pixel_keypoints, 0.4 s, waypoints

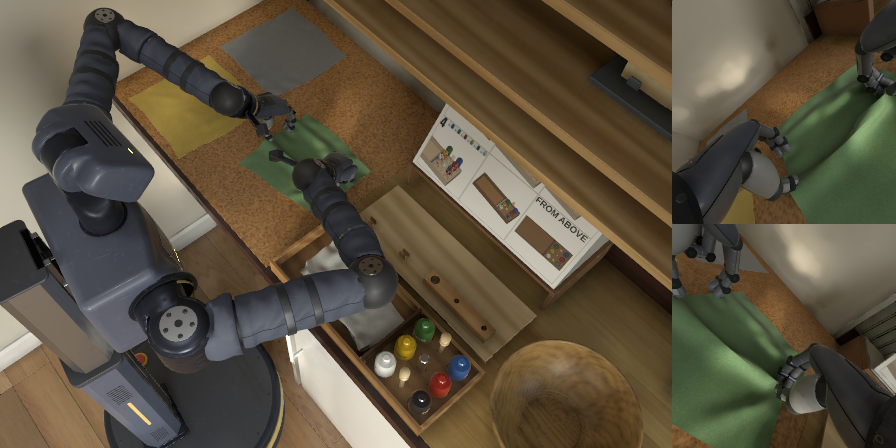R -7 -98 1578, 3 45 89, 52 -77 37, 0, tips 17 44 122, 24 57 125, 6 55 124, -10 43 56, -22 42 51. L -142 -228 1630, 3 48 88, -78 56 -28, 33, tips 15 -23 125, 24 -71 126, 6 -71 125, -10 -40 66, -21 -39 59. Base. Camera 1332, 0 -50 -87

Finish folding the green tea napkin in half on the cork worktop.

R494397500494442500498433500t500515493i498491496m499492496r500500500l501499501 L437314500431372498452351501t500507500i500493500m500493500r499500500l500500500 B500500500
